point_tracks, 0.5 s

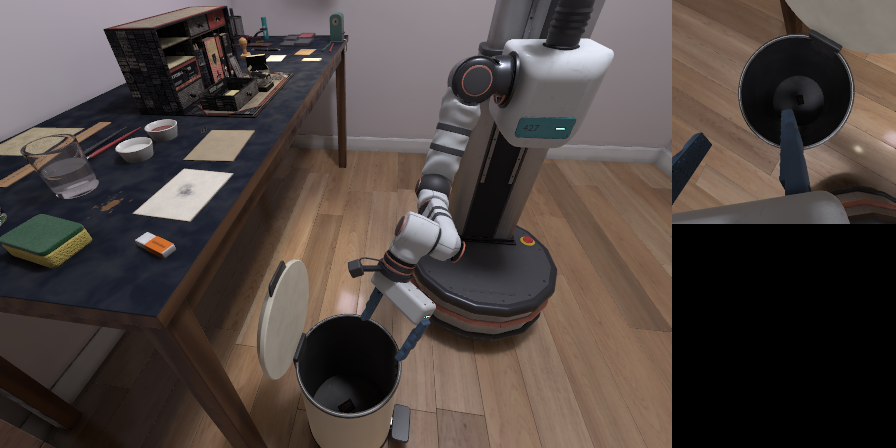R 69 194 674, -38 85 35, -56 -52 64, 96. Camera 1073, -4 -76 -64
0: (393.4, 269.5, 0.632)
1: (386.2, 335.9, 0.637)
2: (351.5, 297.0, 0.712)

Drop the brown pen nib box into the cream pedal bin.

done
